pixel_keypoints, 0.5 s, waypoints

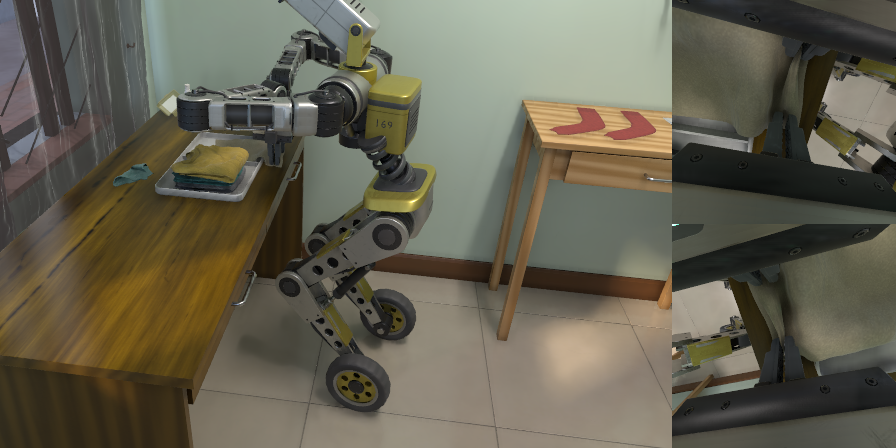R -170 -230 1766, -6 91 41, -99 -10 9, 5. L -179 -186 1692, -3 81 59, 99 11 -10, 6. Base. Camera 1484, 5 -86 -51

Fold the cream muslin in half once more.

R444329501447387501442386501 L437349500441405500435404500 B500500500
